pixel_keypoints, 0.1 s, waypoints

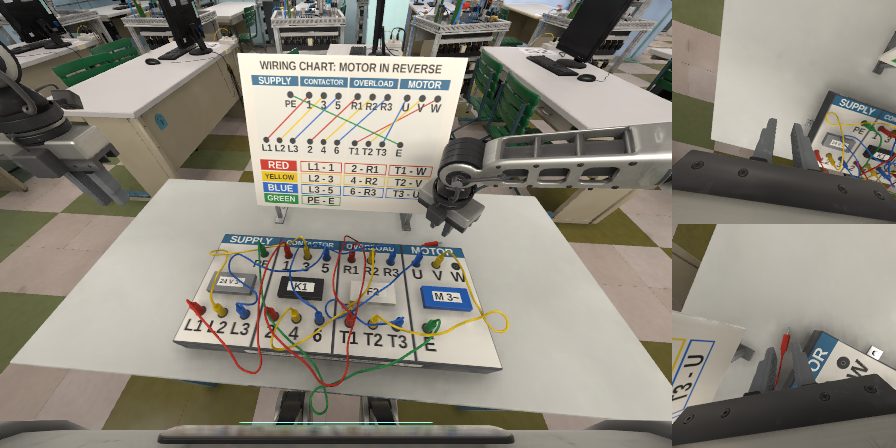R 246 7 526, 23 49 84, 59 62 -52, 21. L -401 -48 401, 0 64 76, 100 -1 1, 21. Base. Head 0 50. Camera 492, 0 -64 -77

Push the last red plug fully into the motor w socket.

R611463515595498512609514512 L210364500288459500265459499 B500500500 E499500
